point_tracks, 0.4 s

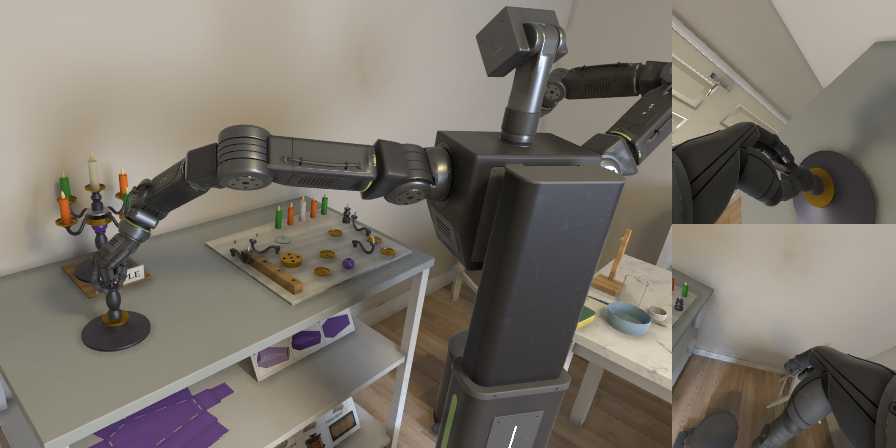R 525 -242 1499, -9 91 41, -24 -42 87, 81, tips 13 -10 103, 18 89 104, 3 90 105, -11 90 102, -24 88 86. L -470 127 1080, -9 90 42, 71 -24 66, 19, tips 13 -22 104, 20 -53 105, 5 -54 105, -8 -34 53, -18 -33 48. Base. Camera 1543, 9 -91 -42
0: (525.6, 97.8, 1.449)
1: (525.6, 144.4, 1.455)
2: (506.6, 134.7, 1.543)
3: (0.013, -0.010, 0.103)
4: (0.018, 0.089, 0.104)
5: (0.003, 0.090, 0.105)
6: (-0.011, 0.090, 0.102)
7: (-0.024, 0.088, 0.086)
10: (104.6, 232.5, 1.029)
11: (119.5, 281.0, 1.092)
12: (101.0, 286.9, 1.067)
13: (0.013, -0.022, 0.104)
14: (0.020, -0.053, 0.105)
15: (0.005, -0.054, 0.105)
16: (-0.008, -0.034, 0.053)
17: (-0.018, -0.033, 0.048)
base: (0.000, 0.000, 0.000)

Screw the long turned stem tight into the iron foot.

0: (525.9, 97.8, 1.449)
1: (525.8, 144.4, 1.455)
2: (506.8, 134.7, 1.543)
10: (104.9, 232.8, 1.029)
11: (116.4, 284.9, 1.079)
12: (105.3, 283.7, 1.080)
13: (0.014, -0.043, 0.097)
14: (0.018, -0.041, 0.101)
15: (0.005, -0.046, 0.101)
16: (-0.008, -0.034, 0.051)
17: (-0.017, -0.033, 0.045)
base: (0.000, 0.000, 0.001)
